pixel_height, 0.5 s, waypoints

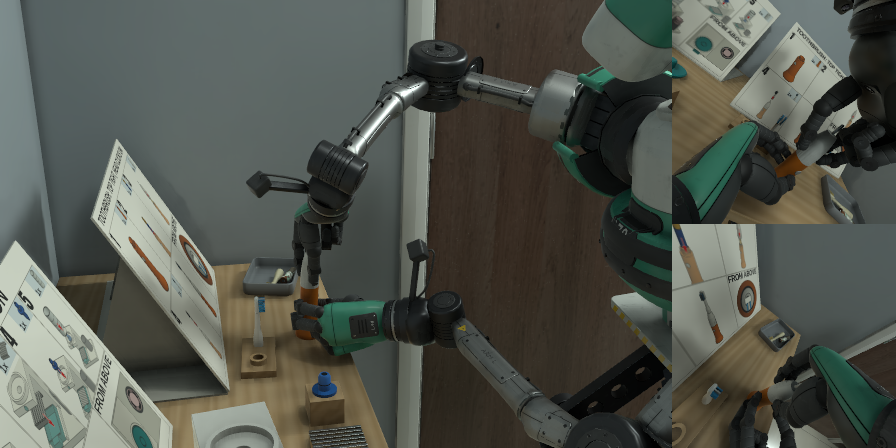R -44 452 1053, -4 100 2, -20 -3 98, 18, tips 11 27 124, 25 59 125, 7 62 125, -10 43 56, -22 42 51. L -42 506 1044, -55 21 81, 83 -1 56, 20, tips 12 -27 124, 22 -62 125, 5 -63 126, -10 -43 56, -22 -42 51. Base. Camera 562, 0 34 94, 100 1 0

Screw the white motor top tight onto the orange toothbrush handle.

R308271108500511500485t512517495i497490496m499491497r500500500l501500500 L309306053500499500485t503462483i498522490m500520491r500500500l500500500 B500500500
